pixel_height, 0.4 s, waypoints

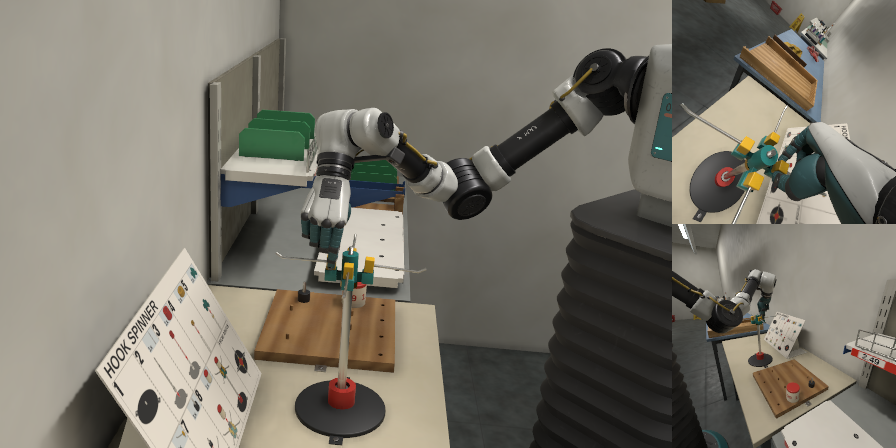R 20 481 1102, -2 100 3, -13 3 -99, 4, tips 16 33 124, 16 61 126, 6 44 64, -10 42 58, -21 41 52. Base. Camera 764, 2 35 93, 100 -6 0

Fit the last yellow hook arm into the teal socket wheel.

R331257284500500500502t500497500i500502500m500500500r500500500l500500499 B500500500
